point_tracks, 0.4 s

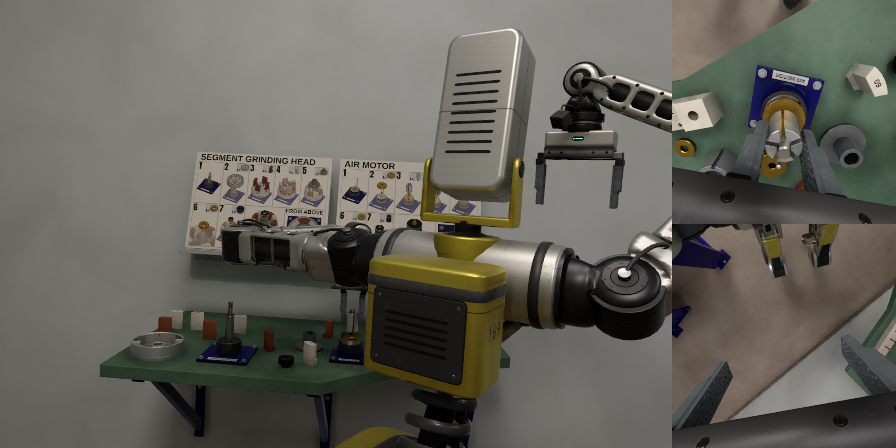R 431 -43 882, -5 100 7, -81 -8 58, 110. L 40 234 1229, -6 100 7, -99 -6 8, 31. Base. Camera 418, 5 -100 -7
0: (580.3, 131.6, 0.874)
1: (615.7, 200.9, 0.845)
2: (536.6, 197.0, 0.920)
10: (353.8, 269.0, 1.220)
11: (340.8, 315.6, 1.231)
12: (361.2, 317.2, 1.227)
base: (0.000, 0.000, 0.000)

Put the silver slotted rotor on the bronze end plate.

0: (580.4, 131.6, 0.874)
1: (615.8, 200.9, 0.844)
2: (536.6, 197.0, 0.920)
10: (353.5, 272.4, 1.221)
11: (346.6, 319.4, 1.231)
12: (354.9, 320.0, 1.229)
